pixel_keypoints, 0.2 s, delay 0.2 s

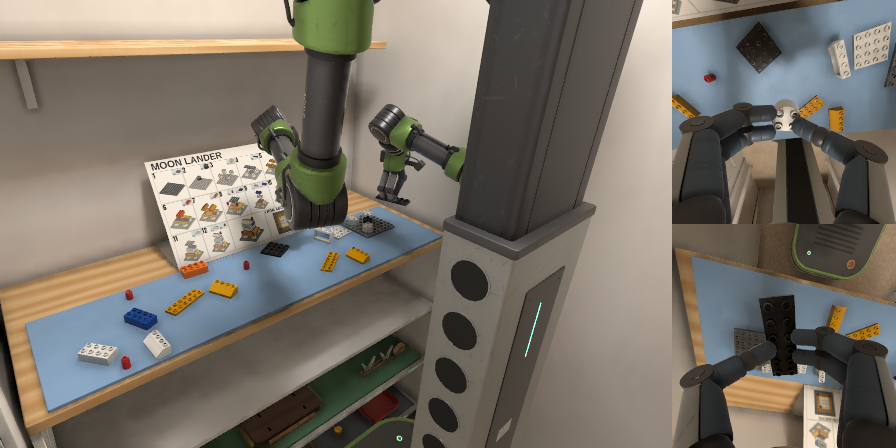R 161 -73 1213, -3 90 44, -54 35 -76, 15, tips 0 -16 130, 12 15 131, -12 15 131. L -96 -46 1143, -3 90 44, 89 -18 42, 14, tips 0 16 130, 12 -15 131, -12 -15 131. Base. Camera 626, 3 -90 -44

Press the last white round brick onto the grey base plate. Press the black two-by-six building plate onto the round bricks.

R559395496557453492554457501t500505497i500496498m500496498 L463403495467467493460469498t500493497i500505498m500505498 B500500500
